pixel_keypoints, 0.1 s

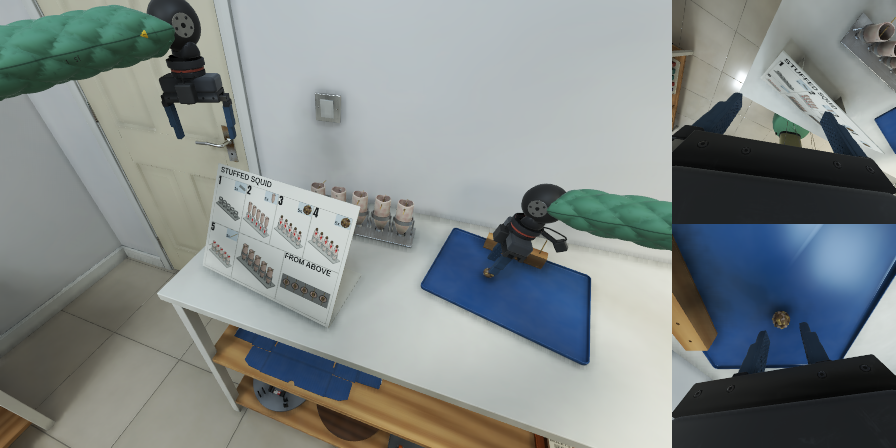R 424 105 791, -18 72 67, -33 59 -73, 43. L -298 -209 677, 0 78 63, 100 0 0, 110. Base. Camera 640, 0 -77 -63

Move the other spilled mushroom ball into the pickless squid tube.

R687519510654551506655572514 L354278499398363499342363499 B500500500
